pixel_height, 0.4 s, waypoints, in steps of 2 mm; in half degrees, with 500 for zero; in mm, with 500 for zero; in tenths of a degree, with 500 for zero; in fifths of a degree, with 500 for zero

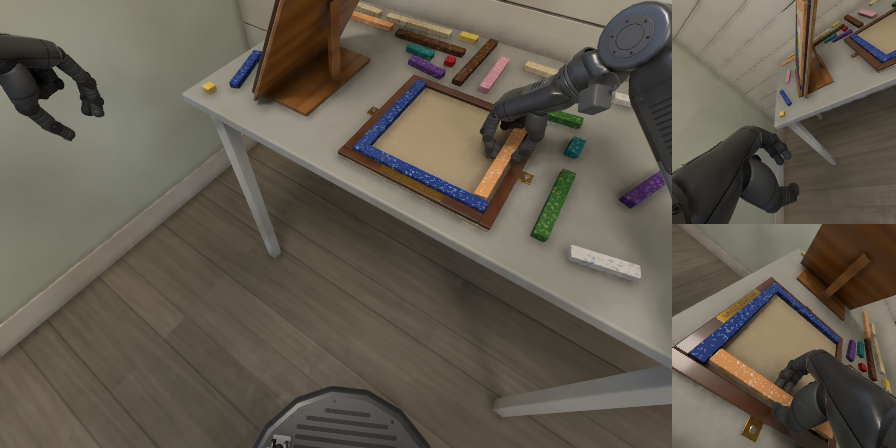R 294 414 414, 14 99 -10, -79 17 58, 19, tips 15 30 124, 24 63 125, 6 63 125, -10 42 56, -22 42 51. L -360 285 359, 0 100 0, -27 0 -96, 34, tips 15 -23 125, 24 -72 126, 7 -71 126, -10 -40 66, -21 -39 59. Base. Head 6 47. Camera 1240, -2 84 54, 100 2 0

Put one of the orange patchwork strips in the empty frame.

R508151414500500500506t500498500i500504500m500504500r500500500l500500500 L070109484500500500499t499500500m500500500r500500500l500500500 B500500500
